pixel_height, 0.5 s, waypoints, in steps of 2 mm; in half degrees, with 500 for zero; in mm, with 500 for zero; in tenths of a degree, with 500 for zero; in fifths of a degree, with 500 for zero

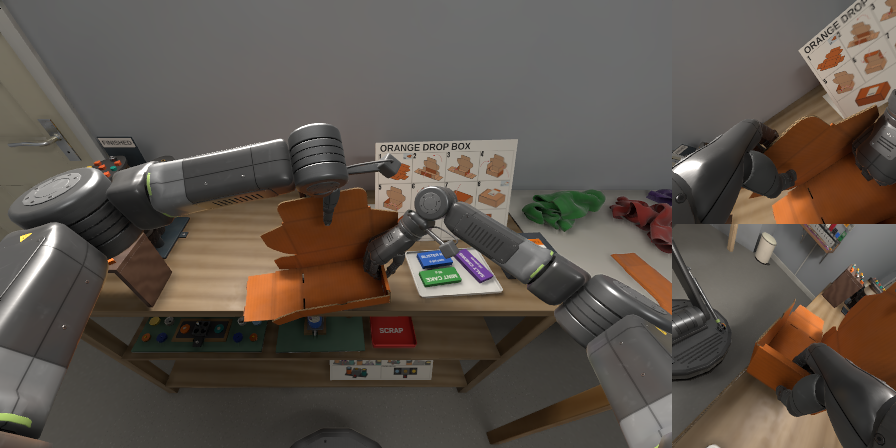R 121 535 378, 8 100 1, -98 8 -19, 3, tips 14 43 122, 16 61 124, 4 60 123, -12 61 120, -28 61 108. L -19 358 407, -1 100 5, 10 5 -99, 20, tips 15 -30 124, 21 -64 125, 4 -64 125, -13 -65 122, -28 -67 110. Base. Head 0 42. Camera 1408, 0 69 72, 100 0 0

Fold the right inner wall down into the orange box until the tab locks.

R383276433500500500497t501518492i505485495m501494498r500498500l500500501 L326213525500500500499t500501500i500500500m500501500r499501500l500500500 B500500500
